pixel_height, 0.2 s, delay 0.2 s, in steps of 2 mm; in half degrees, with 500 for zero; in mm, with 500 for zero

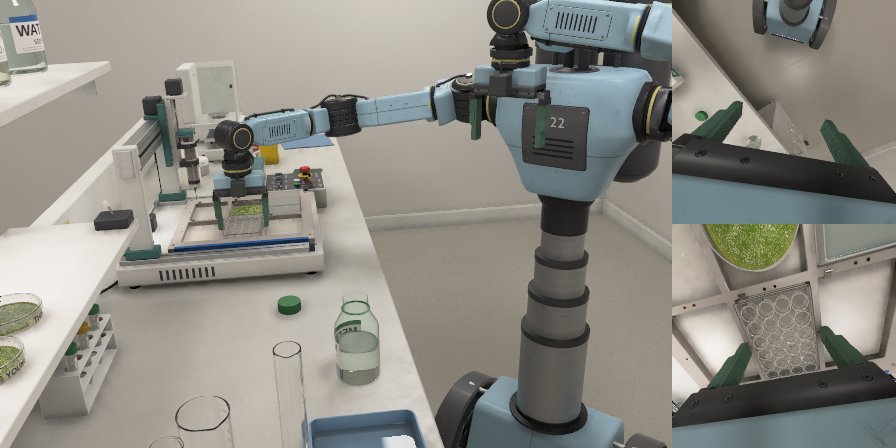R -247 525 1384, 0 100 -1, 100 0 8, 96. L 288 272 1084, 0 100 0, 76 0 -65, 110. Camera 1459, -2 36 93, 100 5 0

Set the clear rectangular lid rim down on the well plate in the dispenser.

R243214479500498500473 L496150582497490504497
